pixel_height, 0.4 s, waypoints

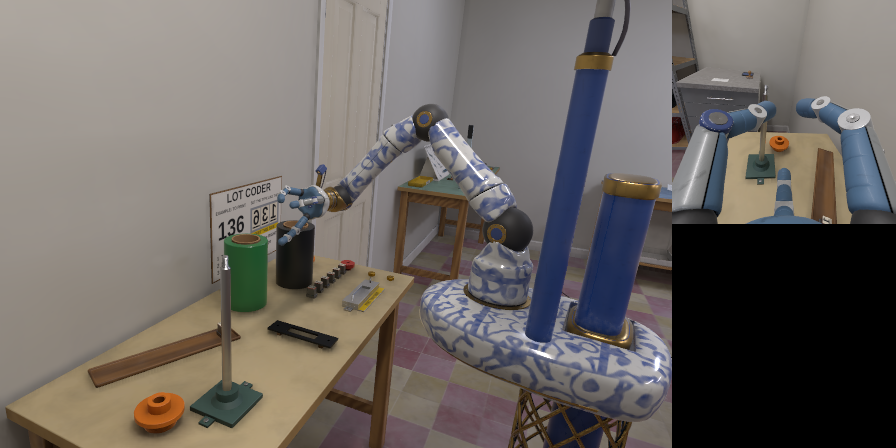R -101 265 1047, -52 -8 -85, -80 38 46, 72, tips 0 -18 146, 20 11 146, -79 46 142. Base. Camera 651, 2 28 96, 100 -6 0

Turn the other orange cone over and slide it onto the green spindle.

R311222314545512534499t500500500i500500500m500500500 B500500500
